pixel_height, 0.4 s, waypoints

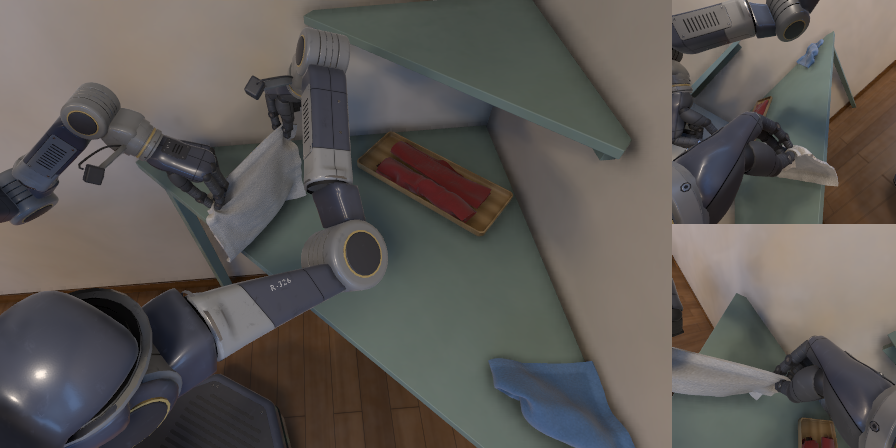R -130 547 635, -9 99 -5, -55 0 83, 0, tips 13 39 125, 25 47 125, 1 50 126, -10 43 56, -22 41 51. L -260 586 489, 14 99 -1, -98 14 12, 0, tips 19 -43 124, 24 -60 124, 5 -52 126, -10 -43 56, -22 -42 51. Base. Camera 776, -4 81 59, 100 5 0

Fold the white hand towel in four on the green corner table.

R296145203499500501501t505524490i495491495m504488493r500500500l501499500 L225218164500500500500t499480491i499507498m500511494r500500500l500500500 B500500500
